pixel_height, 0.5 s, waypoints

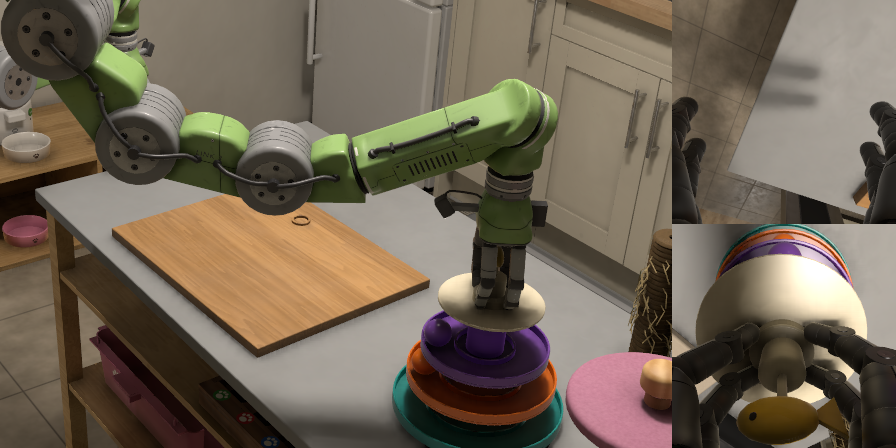R 250 786 1266, 0 100 0, 1 0 100, 32, tips 20 -25 145, 18 23 146, -18 21 145, -18 -25 146. L -357 872 1950, 0 100 0, 87 0 -50, 126, tips 18 74 147, 18 -74 147, -18 -74 147, -18 74 147. Base. Camera 982, 2 48 88, 100 -5 0

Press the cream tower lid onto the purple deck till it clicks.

R491302175500500500485t498533484i501454471m501456473r501547472 L123121110 B500500500
